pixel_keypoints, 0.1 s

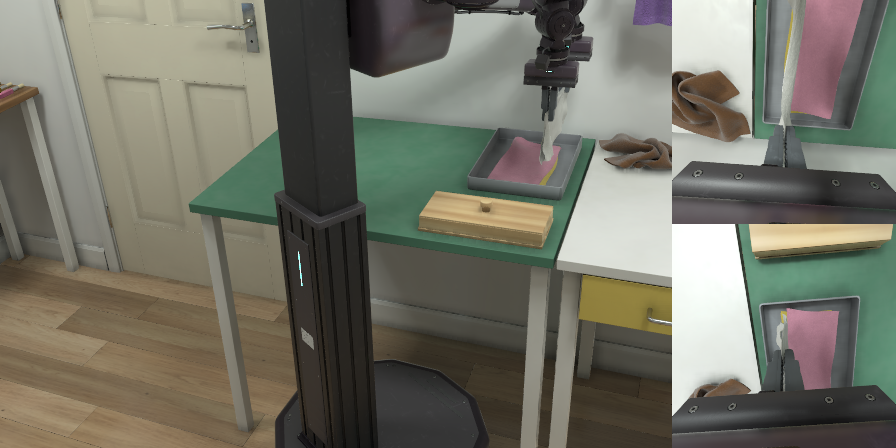R 478 -245 1767, 5 89 45, -92 -13 38, 2. L 558 -336 1916, 7 87 48, -91 -14 38, 2. Base. Camera 862, -7 -87 -49

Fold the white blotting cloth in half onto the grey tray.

R713258500713337501706336499 L729222500723294499729295501
